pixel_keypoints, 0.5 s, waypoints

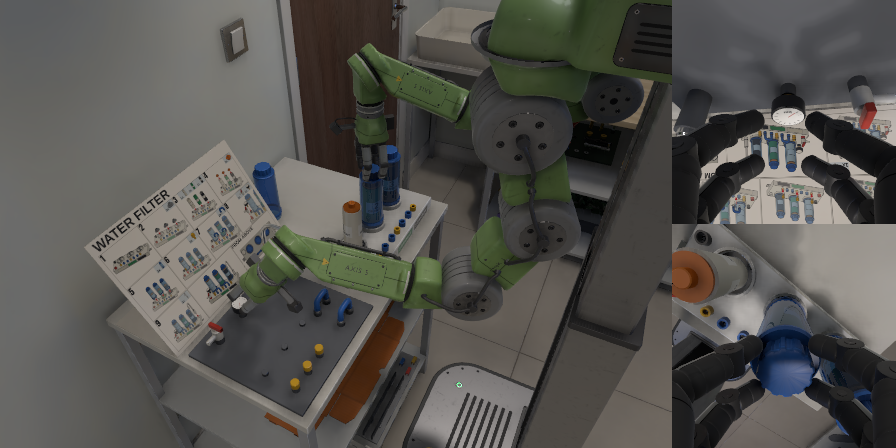R 83 -130 1204, 6 75 66, -18 -64 75, 31, tips 18 -22 147, 18 25 147, -18 23 147, -18 -23 147. L -179 147 1068, -40 39 83, -64 53 -56, 28, tips 18 22 147, 18 -22 147, -18 -22 147, -18 22 147. Base. Camera 912, -5 -75 -66

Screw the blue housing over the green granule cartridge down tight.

R533350500535421508532412492t500516496i500481495m500482495r500520494 L431577500405614498424591502t500500500i500500500m500500500r500500500 B500500500
